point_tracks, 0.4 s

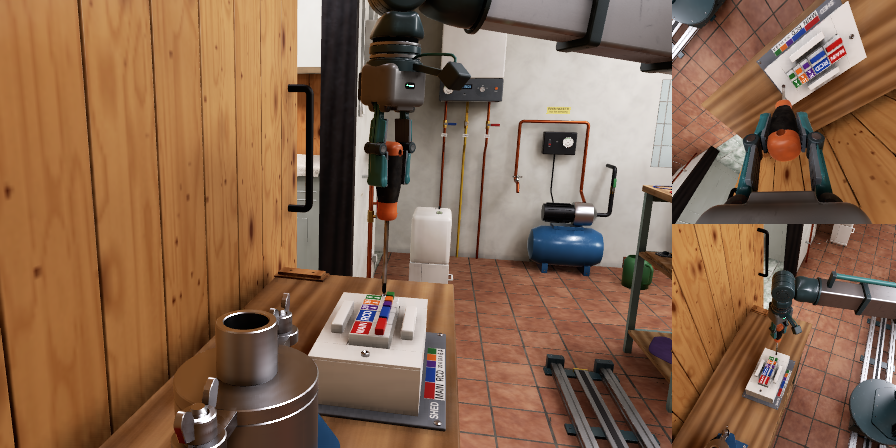R 69 -65 696, -3 98 21, -71 13 -69, 32. Camera 309, 2 -98 -21
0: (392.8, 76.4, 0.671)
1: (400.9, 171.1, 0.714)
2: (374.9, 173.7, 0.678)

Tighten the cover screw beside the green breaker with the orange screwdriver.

0: (392.2, 76.6, 0.673)
1: (384.9, 171.5, 0.706)
2: (391.5, 173.3, 0.687)
